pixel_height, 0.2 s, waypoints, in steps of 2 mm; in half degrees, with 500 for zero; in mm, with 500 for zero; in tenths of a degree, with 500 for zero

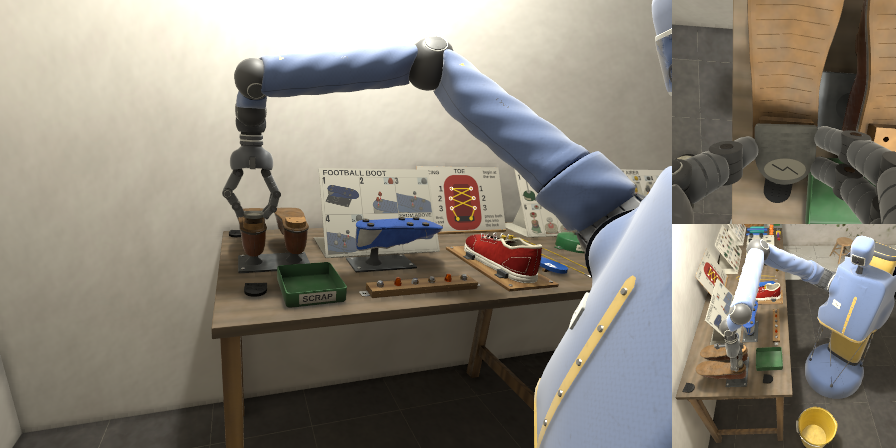R -218 262 936, 0 100 1, 96 0 27, 48, tips 0 -35 176, 15 36 178, -15 36 178. Base. Camera 1235, 2 30 96, 100 -5 0

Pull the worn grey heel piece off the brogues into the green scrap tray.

R252207490500500500485t500540482i500466489m500467489 B500500500
